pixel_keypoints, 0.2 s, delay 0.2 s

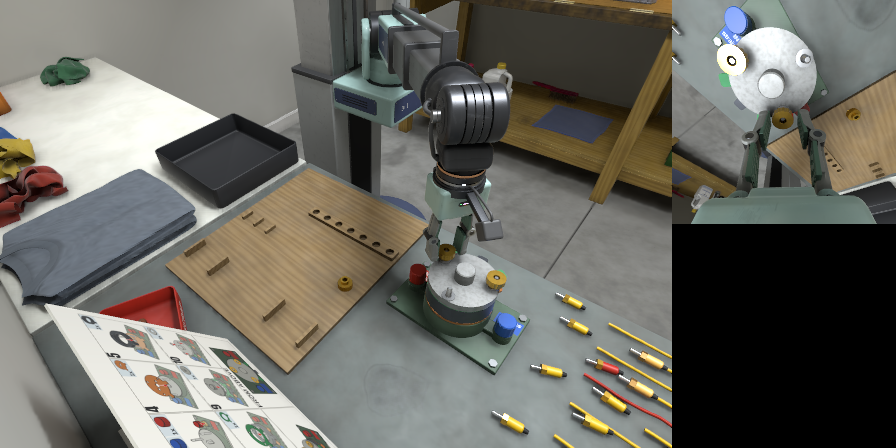R 175 36 620, 6 73 68, -97 21 -13, 35. Camera 581, -6 -73 -68

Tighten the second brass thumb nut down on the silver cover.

R620438493619516509599543479
